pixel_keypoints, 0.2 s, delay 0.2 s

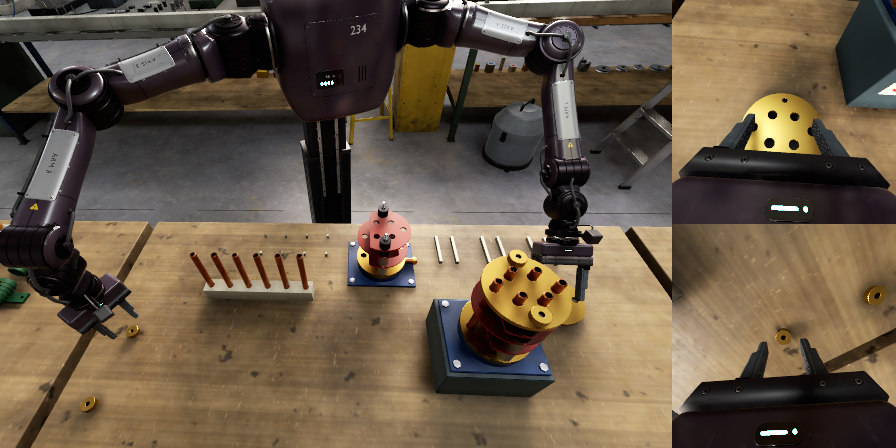R -486 225 729, 5 67 74, -51 66 -56, 46. L 524 165 756, -2 100 6, -100 -3 8, 82. Base. Camera 736, -4 -67 -75

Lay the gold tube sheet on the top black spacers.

R254607500 L721531510695604510741607510 B500500500
